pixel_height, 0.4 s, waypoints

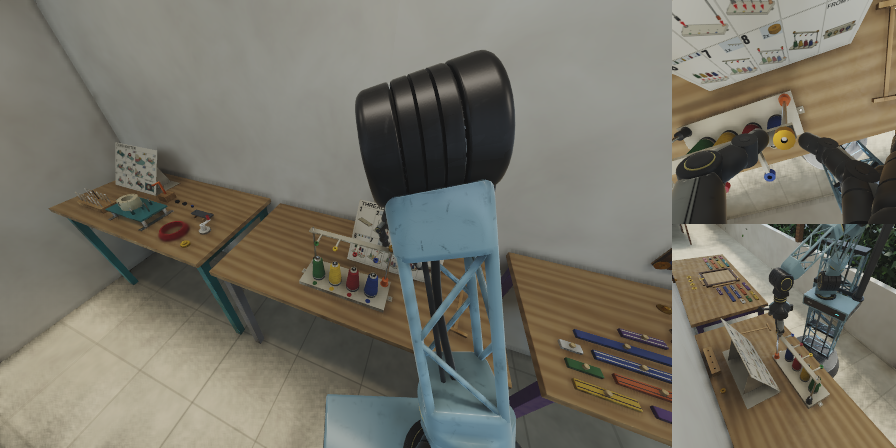R 211 594 591, 0 100 0, 73 0 -68, 35, tips 0 -30 176, 30 125 157, 0 28 178, -30 121 160. Base. Camera 827, 0 64 77, 100 0 0

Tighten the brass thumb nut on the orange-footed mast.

R392245234500415500499t500500500i500500500m500500500r500505496 B500500500
